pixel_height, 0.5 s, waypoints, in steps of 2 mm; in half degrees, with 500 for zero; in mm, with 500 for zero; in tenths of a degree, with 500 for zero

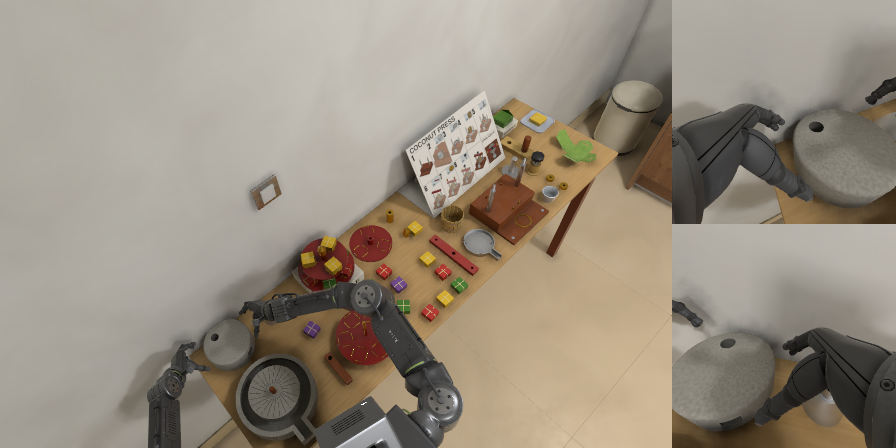R -438 1386 611, -47 83 -31, -54 0 84, 81, tips 13 -10 103, 20 88 105, 5 89 105, -8 34 55, -18 33 50. L -586 1386 505, 44 83 36, 63 1 -78, 81, tips 12 10 103, 20 -89 104, 5 -90 105, -9 -34 55, -19 -33 49. Base. Camera 2257, -9 81 57, 99 11 0

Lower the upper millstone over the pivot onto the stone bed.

R247331411500500500500t500500501i500502499m500500500r500500500l500500499 L209357411t500500500m500500500l501500500 B500500500
